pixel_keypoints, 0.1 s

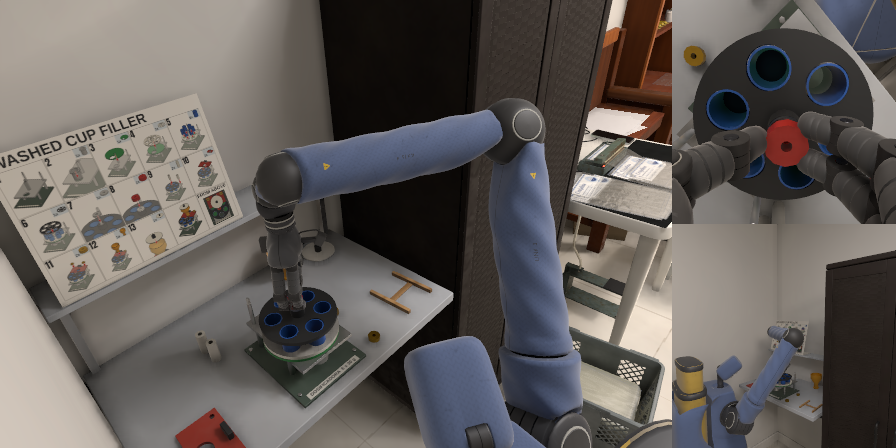R -89 156 978, 11 85 51, -7 52 -85, 21, tips 0 -23 176, 15 20 177, -15 21 177. Base. Camera 838, -10 -84 -54

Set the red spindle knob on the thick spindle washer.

R450538500462600492456611507t500512496i500491497m500490496 B500500500
